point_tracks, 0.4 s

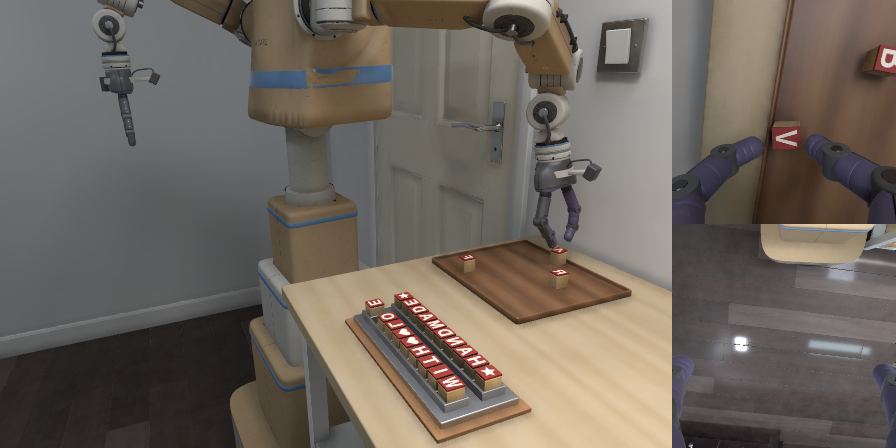R -479 -206 1104, 5 94 33, 42 28 -86, 126, tips 0 -74 146, 0 74 147. L 424 24 895, 18 96 20, -85 25 -46, 29, tips 0 23 146, 0 -23 147. Base. Camera 395, -5 -94 -33
0: (119.1, 81.1, 1.065)
1: (128.0, 131.2, 1.167)
2: (130.8, 138.7, 1.041)
3: (0.000, -0.074, 0.146)
4: (0.000, 0.074, 0.147)
10: (553.5, 173.2, 0.872)
11: (550.8, 239.2, 0.884)
12: (567.4, 232.2, 0.907)
13: (0.000, 0.023, 0.146)
14: (0.000, -0.023, 0.147)
base: (0.000, 0.000, 0.000)

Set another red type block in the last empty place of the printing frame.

0: (119.0, 81.1, 1.065)
1: (128.0, 131.3, 1.167)
2: (130.7, 138.7, 1.041)
10: (553.2, 177.1, 0.873)
11: (550.5, 243.0, 0.886)
12: (567.1, 236.0, 0.908)
